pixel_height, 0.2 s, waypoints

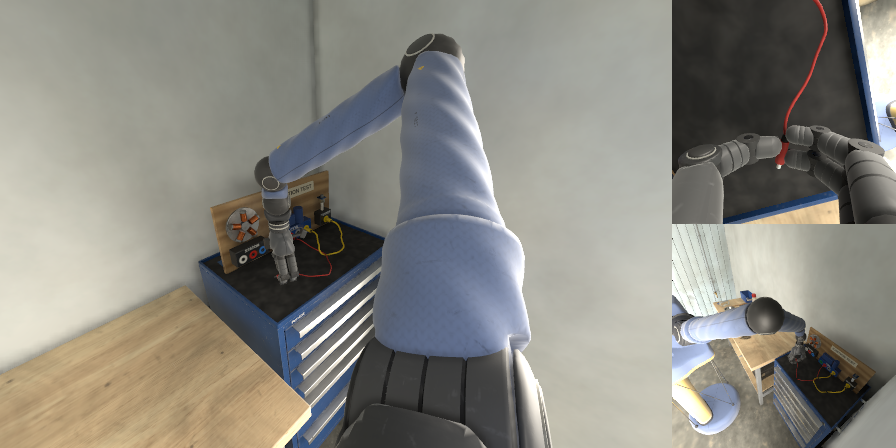R -168 571 734, 0 100 1, 46 1 -89, 3, tips 0 -14 158, 15 11 160, -15 11 160. Base. Head -64 27. Camera 604, 0 46 89, 100 0 0

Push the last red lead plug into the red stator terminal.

R280269053500525500497t500509495i500493497m500492496 B500500500
